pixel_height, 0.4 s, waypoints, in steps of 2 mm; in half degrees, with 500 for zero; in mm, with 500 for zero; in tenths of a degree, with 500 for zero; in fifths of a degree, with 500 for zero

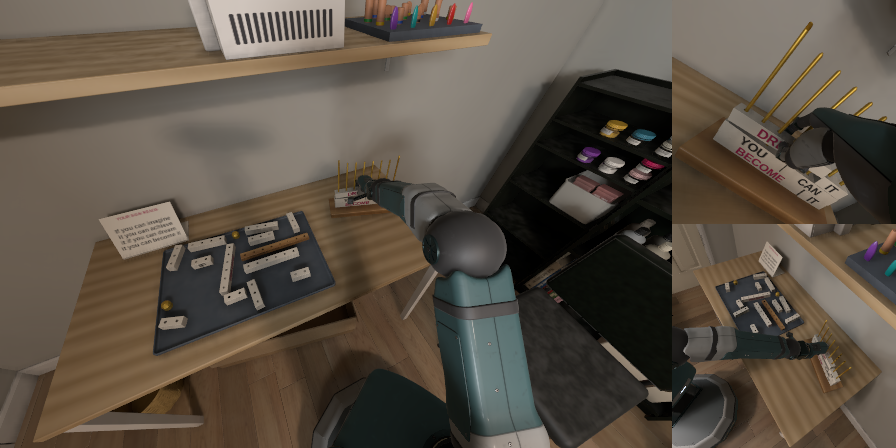R 95 586 660, -8 96 28, -7 -28 96, 0, tips 20 61 113, 23 94 126, 5 30 77. Base. Head 35 49. Camera 1437, 0 75 66, 100 0 0

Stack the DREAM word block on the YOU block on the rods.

R359197420500500500500t501509494i499491501m500499500 B500500500
